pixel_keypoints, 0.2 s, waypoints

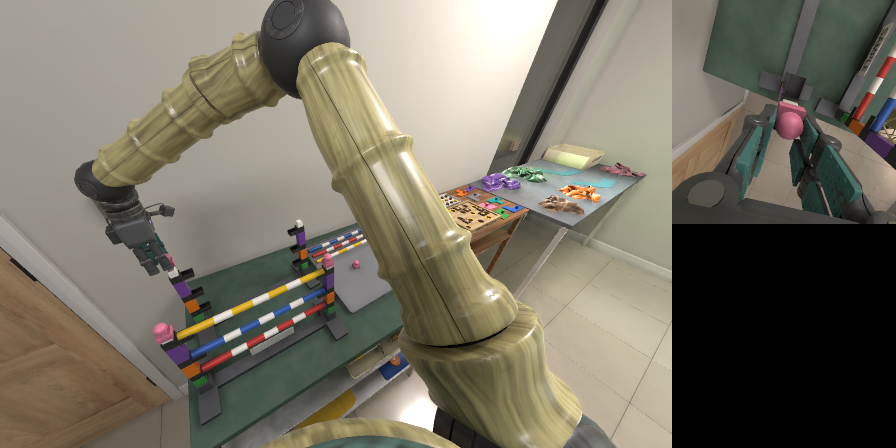R -469 101 592, 0 82 58, 60 46 -65, 26. Base. Camera 745, 0 -82 -57

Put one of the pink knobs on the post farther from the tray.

R299501502322551495323562508 B500500500
